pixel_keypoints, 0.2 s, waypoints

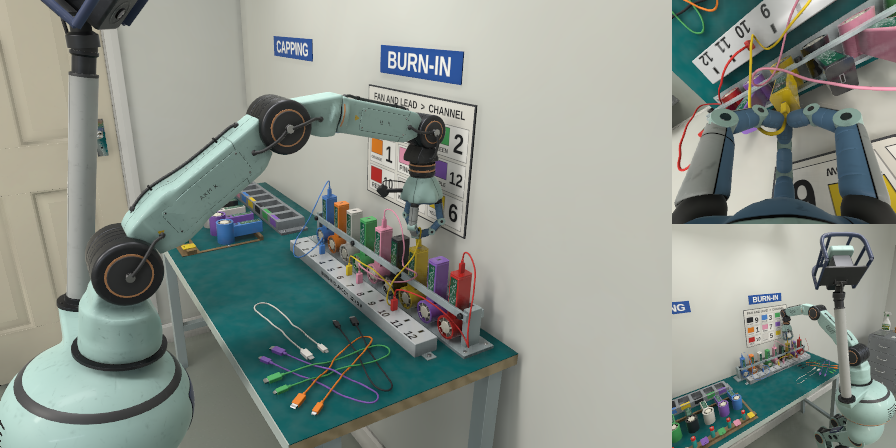R 199 30 1267, 3 95 33, 51 -29 81, 0, tips 0 -9 133, 10 6 133, -3 2 132. Base. Camera 683, -1 -93 -37

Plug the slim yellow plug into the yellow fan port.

R584449503581524505583521501t500505497i492495496m504497496 B500500500
